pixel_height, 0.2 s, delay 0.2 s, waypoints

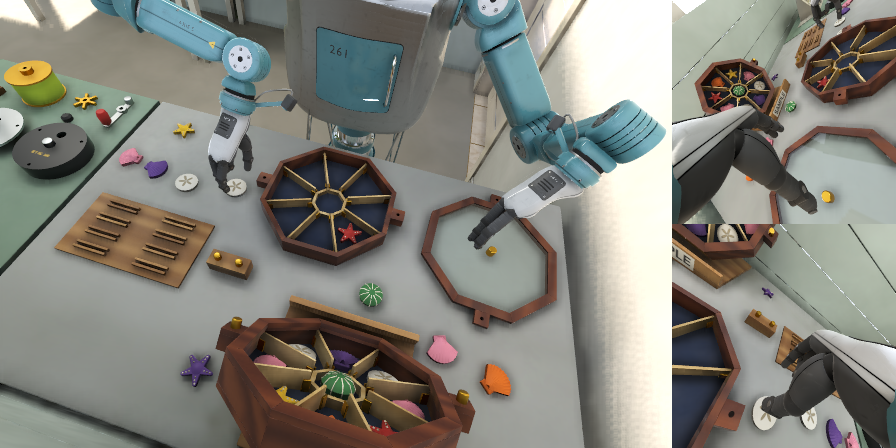R -167 544 458, 1 100 0, -50 0 -87, 35, tips 15 12 125, 15 81 126, 6 43 74. L 336 496 329, 0 100 0, 87 0 50, 96, tips 15 12 123, 21 -106 124, 4 -106 125. Base. Camera 629, 6 84 54, 100 -7 0

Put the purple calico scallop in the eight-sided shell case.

R208166084501520501501t500500500i500500500m500500499 L498225132501499500500 B500501500
